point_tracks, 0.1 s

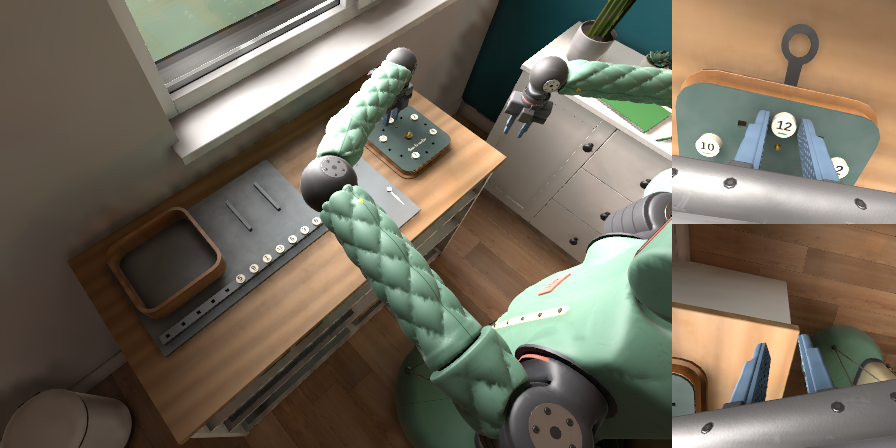R 541 -282 1163, -2 48 88, 92 36 -18, 30. L 177 -342 1244, -1 48 88, 76 -57 32, 31. Base. Camera 968, 1 -48 -88
0: (531.5, 100.0, 1.057)
1: (504.8, 127.5, 1.167)
2: (521.3, 132.7, 1.158)
10: (394.9, 88.8, 1.139)
11: (394.8, 114.2, 1.253)
12: (383.8, 121.6, 1.236)
base: (0.000, 0.000, 0.000)

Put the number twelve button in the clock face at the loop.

0: (531.3, 100.0, 1.058)
1: (504.7, 127.5, 1.168)
2: (521.2, 132.7, 1.159)
10: (394.8, 88.8, 1.140)
11: (394.9, 114.0, 1.253)
12: (383.4, 121.8, 1.236)
